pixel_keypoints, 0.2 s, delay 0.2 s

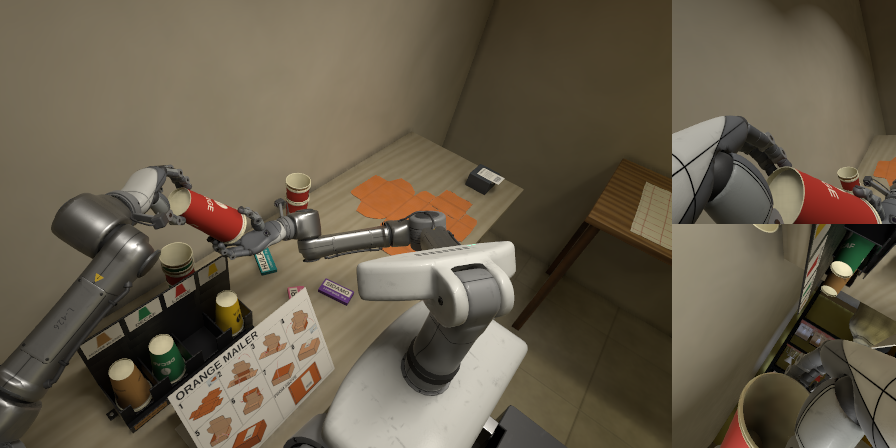R -254 2 960, -45 -34 -83, -65 76 4, 82, tips 11 4 134, 26 105 135, 7 100 135, -11 96 132. L -312 -43 820, 22 29 93, 10 94 -32, 57, tips 13 -15 134, 25 -88 136, 7 -89 135, -11 -45 62. Base. Camera 1164, 12 -72 -69

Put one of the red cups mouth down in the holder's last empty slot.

R412522484405462492368513473t499491500i500502500m500507500r500510500 L318385481347457479349417481t500493499i500501500m500506499r500501501
